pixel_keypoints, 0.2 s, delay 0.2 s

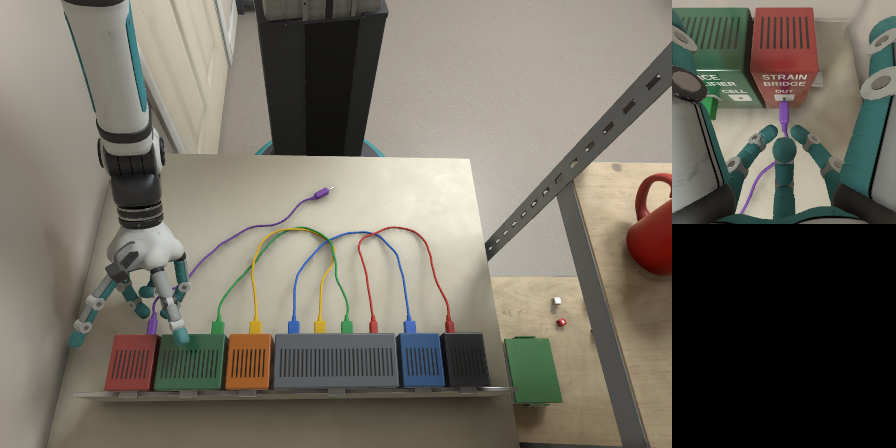R -285 137 688, -3 94 35, -63 -29 72, 92, tips 0 -124 123, 112 -36 129, 10 13 146, 13 -17 93, -15 -5 147. Base. Camera 756, 6 -43 -90

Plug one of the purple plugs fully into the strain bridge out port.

R309523501331651504308607499t500500499i500500500m495494500r500500500l508503499 B500500500
